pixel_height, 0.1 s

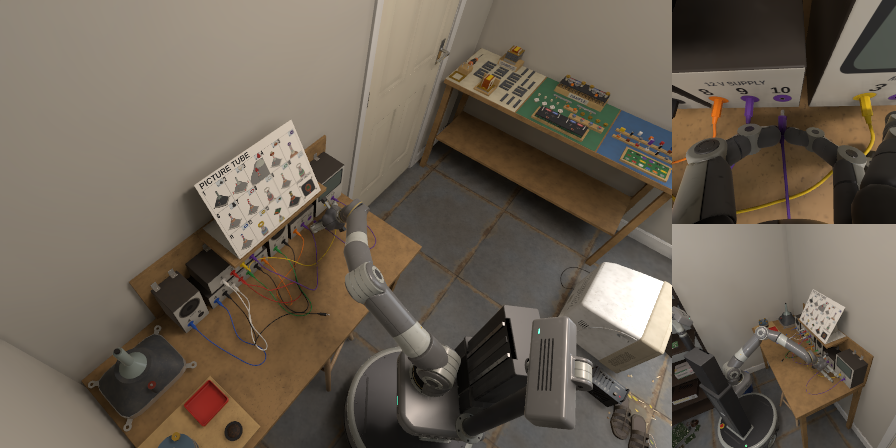R 20 1414 1034, -52 78 35, 66 10 75, 4, tips 0 -16 158, 30 126 156, 0 11 161, -30 123 159. Camera 1460, 6 81 59, 100 -7 0

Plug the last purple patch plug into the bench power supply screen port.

R316221045500500500496t500522484i500500500m500466471r500500500
